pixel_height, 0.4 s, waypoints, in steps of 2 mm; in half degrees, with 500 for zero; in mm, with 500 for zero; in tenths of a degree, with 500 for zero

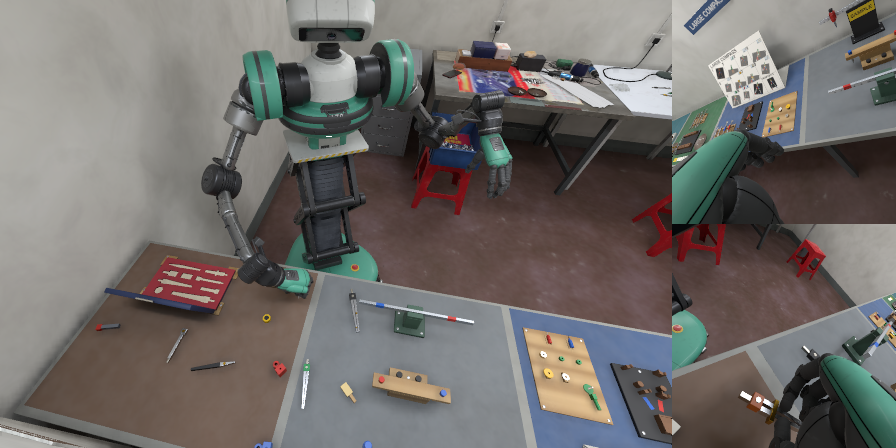R -98 832 466, -1 100 2, 96 0 28, 0, tips 18 35 106, 20 56 108, 6 43 65, -10 41 57, -22 41 52. L 443 573 692, 0 100 -1, -31 1 95, 96, tips 15 12 123, 21 -106 124, 4 -106 125, -13 -107 122, -28 -104 102. Base. Camera 1659, 2 74 67, 100 -2 0

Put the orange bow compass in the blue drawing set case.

R277281422501554499500t503513493i501488493m500501498r499501499l500500499 L479180543500500500500 B500500500
